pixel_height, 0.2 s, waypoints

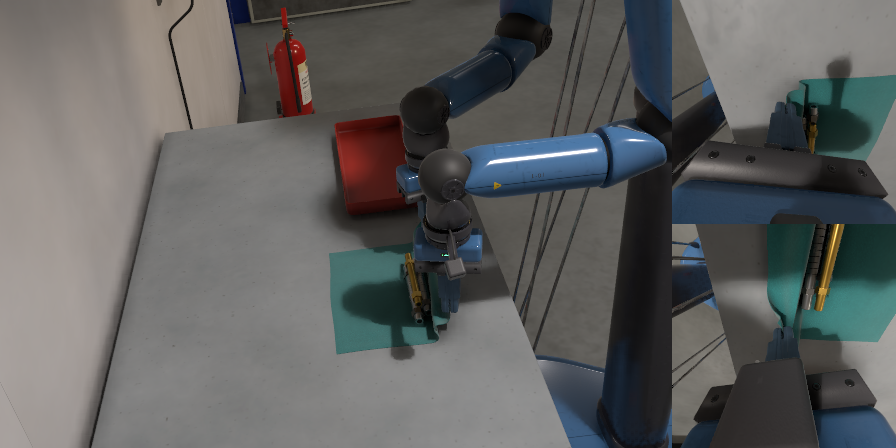R 79 790 1112, 0 100 0, -95 0 -30, 2. L 90 792 914, 0 100 0, -98 0 19, 2. Base. Camera 847, -6 57 82, 99 11 0

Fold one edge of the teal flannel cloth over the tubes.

R422224060500518500498 L441299058500482500498 B500500500
